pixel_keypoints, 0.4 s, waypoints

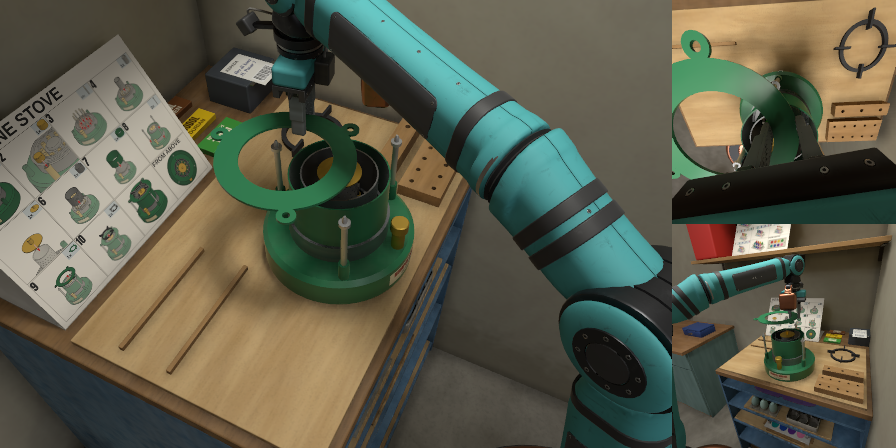R -49 -159 884, -1 66 75, 27 -72 63, 31. Camera 827, 0 -66 -75

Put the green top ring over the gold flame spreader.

R516242558511353557518329548
